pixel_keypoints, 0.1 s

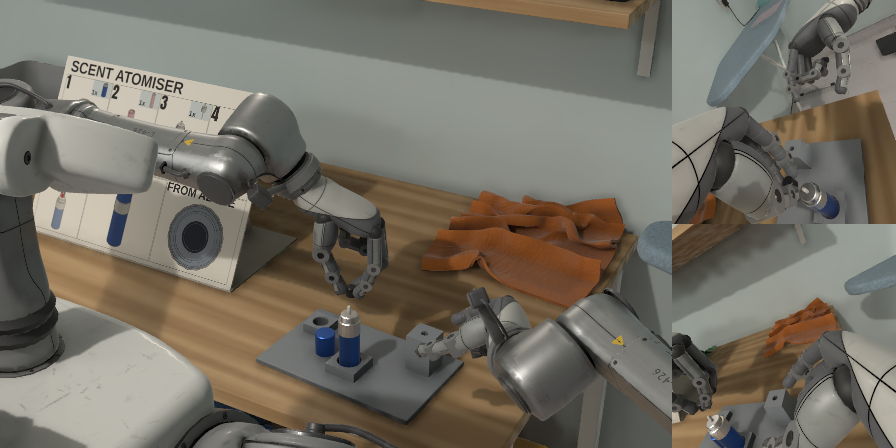R 129 129 1208, -66 20 72, 63 -37 68, 39, tips 12 13 134, 16 89 135, 7 47 80, -11 43 71. L 18 77 1290, 1 88 47, -100 0 2, 5, tips 17 -40 134, 26 -62 135, 6 -60 135, -11 -46 61. Camera 816, -1 -88 -47

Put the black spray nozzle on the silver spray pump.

R685640500591677499620642502t500499500i500500500m500500500r500500499 L510476498503601498518599499t500490497i499505499m501504499r500500500
